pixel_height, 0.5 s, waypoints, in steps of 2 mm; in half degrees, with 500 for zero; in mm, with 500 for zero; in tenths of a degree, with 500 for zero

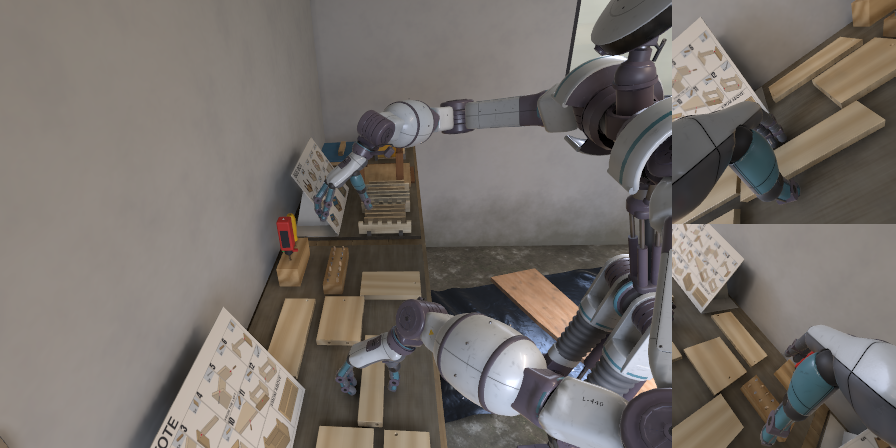R -27 601 1143, 0 100 0, -96 0 -27, 119, tips 21 -14 152, 30 130 154, 6 130 155. L 7 847 712, 0 100 0, 99 0 -12, 74, tips 21 -11 153, 30 -105 154, 6 -105 154. Base. Camera 1704, -5 49 87, 100 9 0

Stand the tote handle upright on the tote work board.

R345209551t500500500i500500500m500500500 L371387427500500500499t500498500i500502500m500502500 B500500500
